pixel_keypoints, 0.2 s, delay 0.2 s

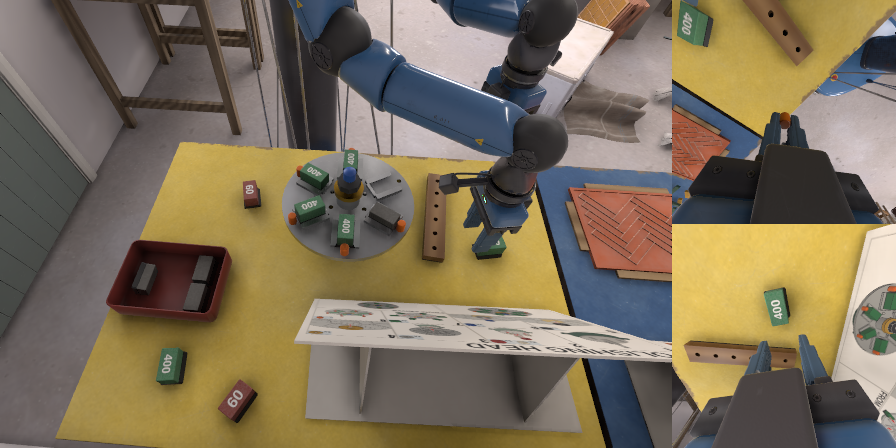R 255 18 677, -2 55 83, 11 83 -55, 41. L 310 -182 743, -2 55 84, -44 -76 49, 14. Base. Camera 645, 1 -55 -84

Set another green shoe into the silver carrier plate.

R685461534652499529663541530 L680284500651357496658367505 B500500500
